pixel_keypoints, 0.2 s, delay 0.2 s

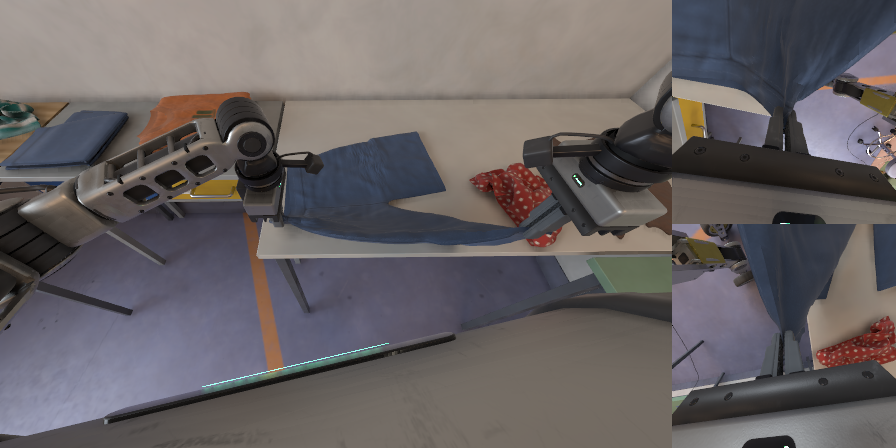R 304 6 357, 0 54 84, -1 -84 54, 5. L -118 -10 475, 0 54 84, 1 84 -54, 5. Base. Head -12 57. Camera 1328, 0 -54 -84

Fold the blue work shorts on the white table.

R803383391713494425707477421 L424423456439494468441482462
